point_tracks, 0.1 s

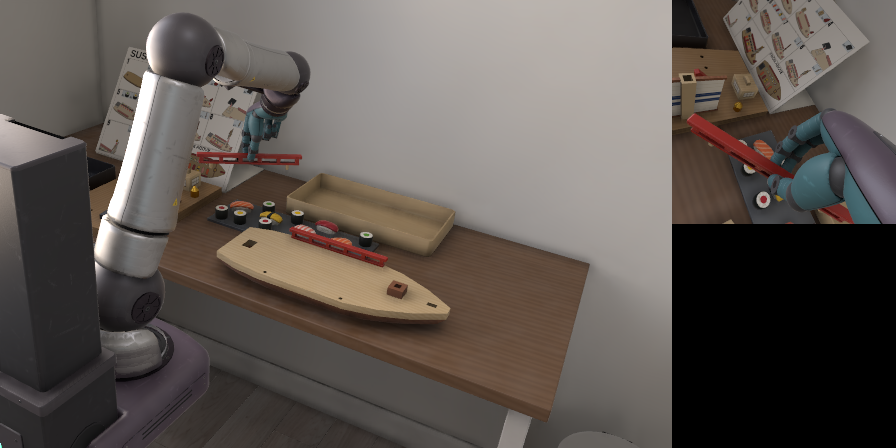R -177 -148 1384, -23 88 42, -27 -47 84, 7, tips 16 36 124, 23 58 125, 7 57 125, -10 43 56, -22 42 51. Base. Camera 721, 10 -88 -46
0: (260.7, 97.1, 1.334)
1: (251.1, 154.5, 1.373)
2: (249.0, 149.7, 1.396)
3: (0.016, 0.036, 0.124)
4: (0.023, 0.058, 0.125)
5: (0.007, 0.057, 0.125)
6: (-0.010, 0.043, 0.056)
7: (-0.022, 0.042, 0.051)
base: (0.000, 0.000, 0.000)

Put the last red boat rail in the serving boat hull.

0: (281.8, 109.2, 1.281)
1: (269.8, 167.3, 1.325)
2: (269.9, 163.4, 1.343)
3: (0.017, 0.058, 0.116)
4: (0.022, 0.049, 0.121)
5: (0.006, 0.045, 0.119)
6: (-0.011, 0.043, 0.056)
